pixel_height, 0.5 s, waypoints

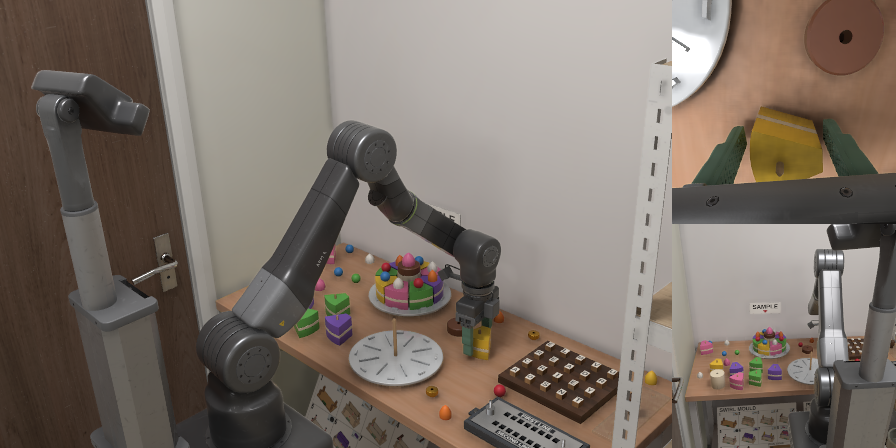R 251 974 1468, 0 100 0, 62 0 78, 70. Base. Camera 999, -3 41 91, 100 7 0

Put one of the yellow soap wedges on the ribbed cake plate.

R476340025500500500474
